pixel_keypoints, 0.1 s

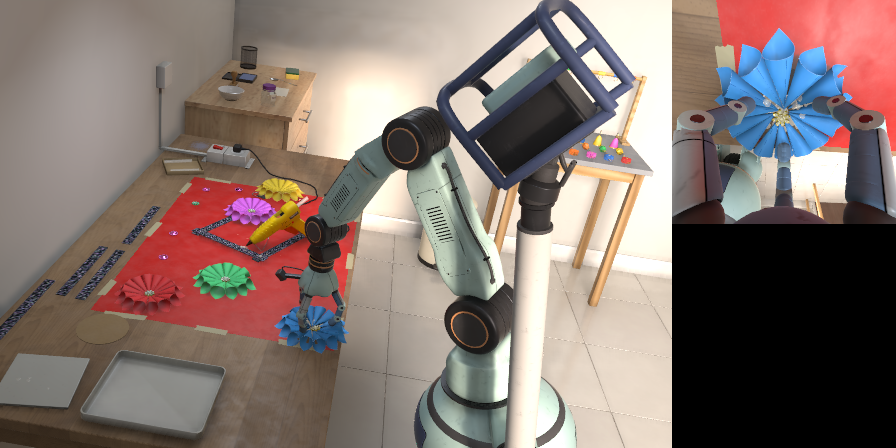R -55 230 1613, -13 88 46, 50 -34 80, 73, tips 0 -45 146, 39 22 146, -38 22 146. Base. Camera 1722, 13 -88 -45

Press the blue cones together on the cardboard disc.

R482578500466654498487626502t500498501i500500500m498501501
